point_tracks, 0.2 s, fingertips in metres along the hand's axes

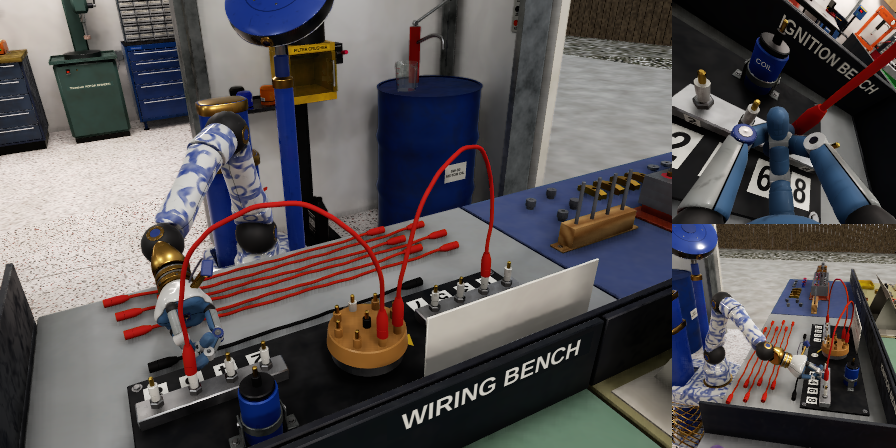R -202 211 755, 43 69 -58, -89 22 -39, 21, tips 0 5 137, -20 -5 124, 24 -19 114. Base. Camera 592, -4 -89 -45
0: (180.3, 300.8, 0.825)
1: (214.0, 358.9, 0.763)
2: (186.4, 368.1, 0.747)
3 thumb: (0.000, 0.005, 0.137)
4 index: (-0.020, -0.005, 0.124)
5 middle: (0.024, -0.019, 0.114)
base: (0.000, 0.000, 0.000)

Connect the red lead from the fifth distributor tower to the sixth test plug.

0: (176.4, 301.7, 0.823)
1: (208.5, 360.5, 0.761)
2: (181.6, 369.3, 0.746)
3 thumb: (0.000, 0.015, 0.127)
4 index: (-0.016, -0.010, 0.124)
5 middle: (0.013, -0.008, 0.130)
